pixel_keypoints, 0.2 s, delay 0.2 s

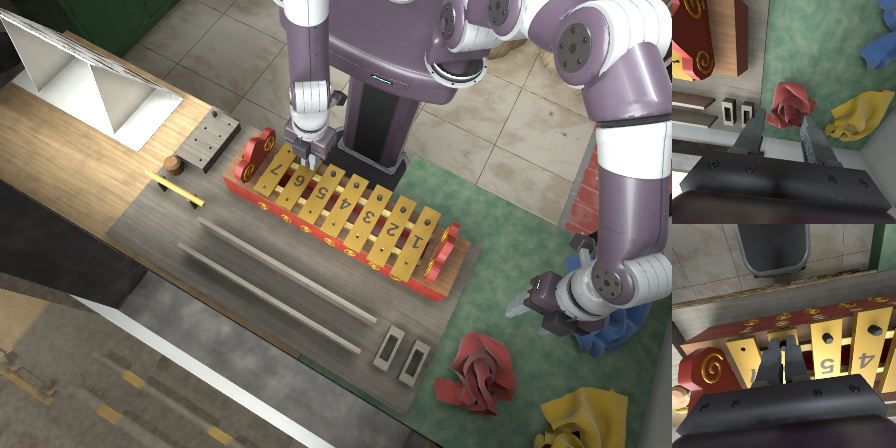R -57 -142 879, -6 36 93, 88 46 -13, 10. L 330 159 673, -10 43 90, 87 48 -13, 50. Base. Camera 1675, 5 -35 -93

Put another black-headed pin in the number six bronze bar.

R474357500465397501483410499 L736610500 B500500500
